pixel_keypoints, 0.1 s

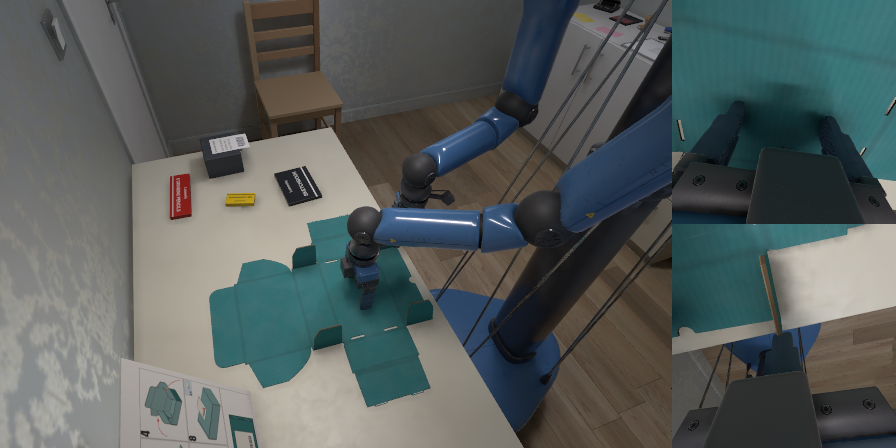R 181 32 1055, -1 68 73, -28 -71 65, 0. L 57 154 965, -1 68 73, -28 -71 65, 84. Base. Camera 825, 1 -68 -73

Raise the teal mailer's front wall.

R572468497 L525553508516572509530627505 B500500500
